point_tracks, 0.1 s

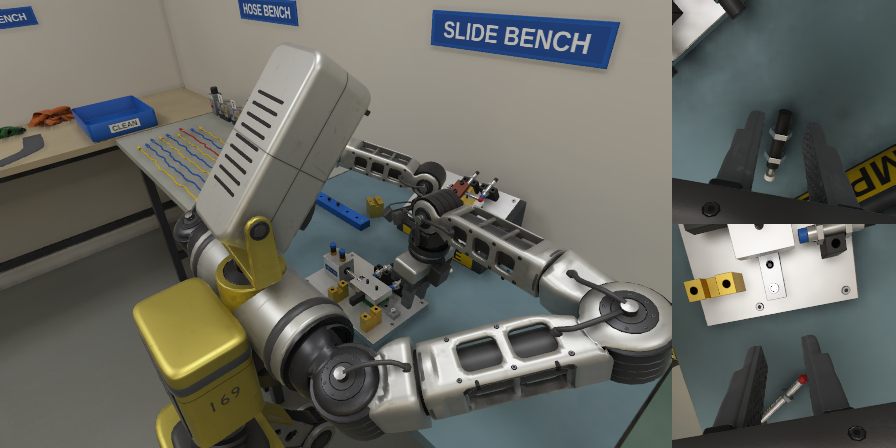R 147 138 785, -6 75 65, 75 -39 52, 28. L 207 81 973, 7 83 55, 19 -55 81, 31. Base. Camera 659, -6 -83 -55
0: (425.6, 250.6, 0.706)
1: (404.3, 301.8, 0.772)
2: (420.8, 289.5, 0.798)
10: (425.5, 214.6, 0.907)
11: (423.1, 251.1, 0.994)
12: (422.7, 264.5, 0.953)
base: (0.000, 0.000, 0.000)

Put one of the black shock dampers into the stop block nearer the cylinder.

0: (434.3, 253.6, 0.701)
1: (413.4, 300.7, 0.776)
2: (436.7, 294.9, 0.785)
10: (425.5, 214.5, 0.907)
11: (423.0, 251.0, 0.994)
12: (422.6, 264.3, 0.953)
